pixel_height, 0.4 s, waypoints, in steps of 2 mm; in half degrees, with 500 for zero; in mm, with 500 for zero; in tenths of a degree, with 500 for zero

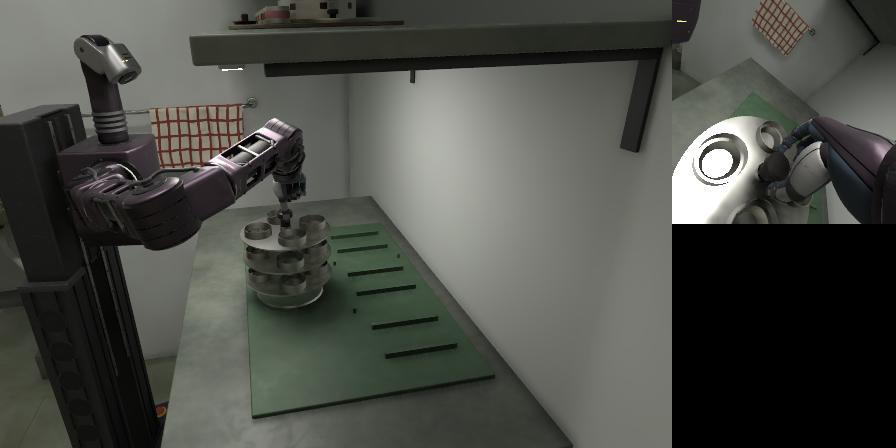R -118 362 919, 0 100 0, -2 0 100, 24, tips 8 13 105, 17 61 106, 6 37 59, -8 34 53, -18 34 47. Base. Camera 1424, -1 39 92, 100 3 0

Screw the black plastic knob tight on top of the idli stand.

R284210531501501500482t493514499i507486498m500500500r500500499l500500498 B500500500
